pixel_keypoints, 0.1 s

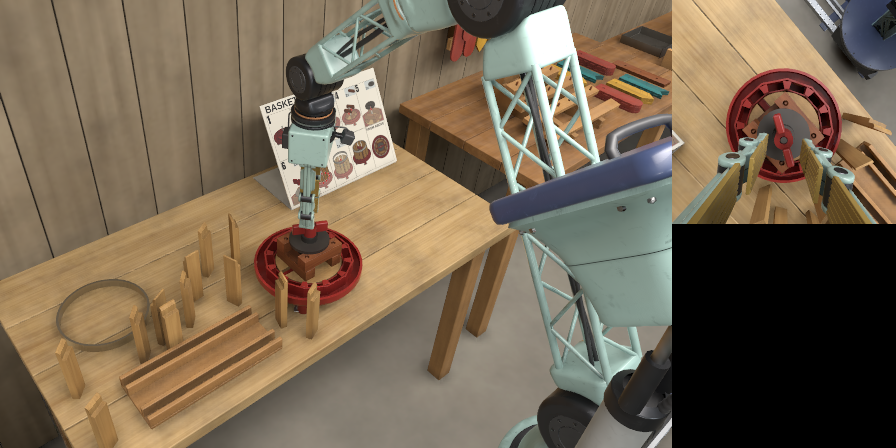R -61 -30 1387, -6 76 65, -14 63 -76, 48. Base. Camera 1096, 6 -76 -64

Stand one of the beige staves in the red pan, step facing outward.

R465395477463452474465473483
